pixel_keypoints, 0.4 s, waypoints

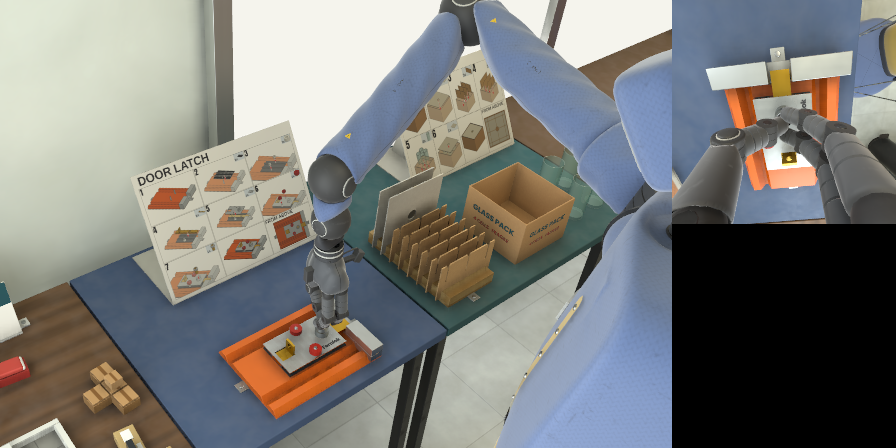R -27 194 1646, -7 77 63, 48 58 -65, 0, tips 0 -5 174, 15 5 176, -15 4 177. Base. Camera 1283, 7 -77 -64

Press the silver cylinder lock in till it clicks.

R490575501t500496501i500503502m500503501 B499500500
